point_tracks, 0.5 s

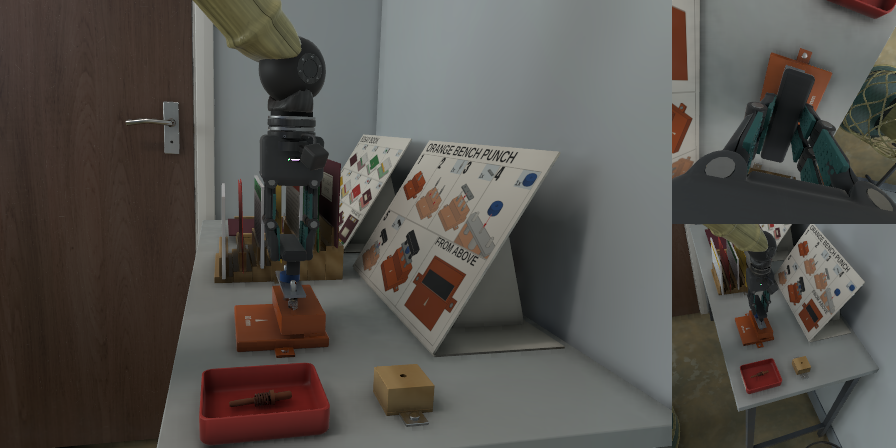R -64 27 720, -3 98 19, -98 1 -21, 31. Camera 287, 3 -98 -18
0: (290.2, 155.3, 0.697)
1: (307.0, 242.3, 0.725)
2: (270.4, 242.8, 0.714)

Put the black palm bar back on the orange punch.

0: (291.1, 161.0, 0.697)
1: (303.9, 247.8, 0.725)
2: (274.4, 248.2, 0.716)
